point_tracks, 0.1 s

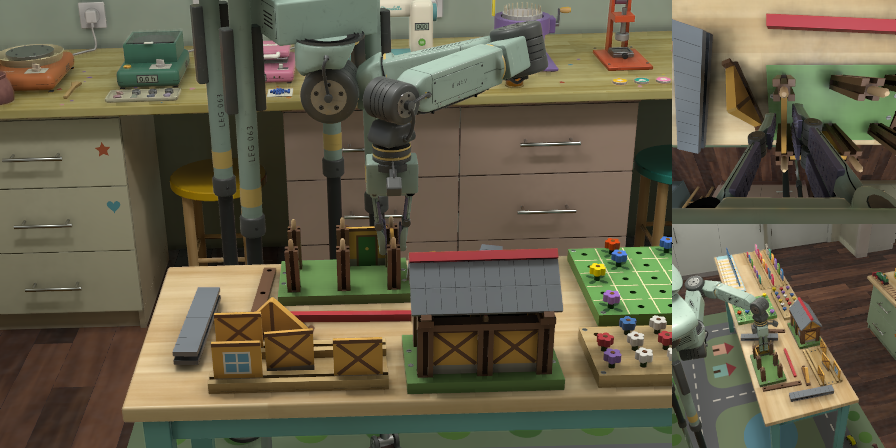R 96 27 1744, 3 91 41, -100 2 2, 20. Base. Camera 831, -3 -91 -41
0: (391.0, 172.7, 1.695)
1: (403.3, 238.5, 1.744)
2: (379.7, 239.1, 1.745)
base: (0.000, 0.000, 0.000)

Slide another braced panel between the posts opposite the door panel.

0: (390.9, 167.6, 1.692)
1: (403.3, 233.7, 1.740)
2: (379.6, 234.3, 1.741)
